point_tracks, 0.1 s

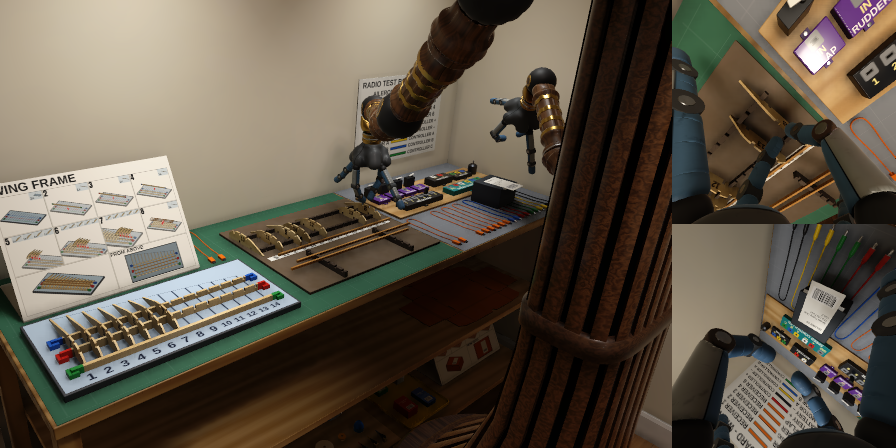R 584 -290 1920, -5 44 90, -95 26 -18, 37, tips 0 -29 163, 146 0 157, 0 28 163, -146 0 158. L 99 -88 1834, -6 91 40, 75 -23 62, 11, tips 0 15 179, 144 0 159, 0 -15 179, -146 0 158. Base. Camera 1483, 5 -91 -40
0: (521.5, 114.7, 1.812)
1: (516.9, 134.6, 1.925)
2: (501.7, 138.6, 1.915)
3: (0.000, -0.029, 0.163)
4: (0.146, 0.000, 0.157)
5: (0.000, 0.028, 0.163)
6: (-0.146, 0.000, 0.158)
10: (368.9, 159.7, 1.786)
11: (369.3, 194.7, 1.844)
12: (362.4, 196.6, 1.824)
13: (0.000, 0.015, 0.179)
14: (0.144, 0.000, 0.159)
15: (0.000, -0.015, 0.179)
16: (-0.146, 0.000, 0.158)
base: (0.000, 0.000, 0.000)

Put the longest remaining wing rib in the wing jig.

0: (521.5, 114.8, 1.812)
1: (516.9, 134.6, 1.925)
2: (501.7, 138.6, 1.915)
10: (368.7, 161.3, 1.788)
11: (369.0, 196.3, 1.846)
12: (362.2, 198.2, 1.826)
14: (0.146, 0.000, 0.157)
15: (0.000, -0.014, 0.178)
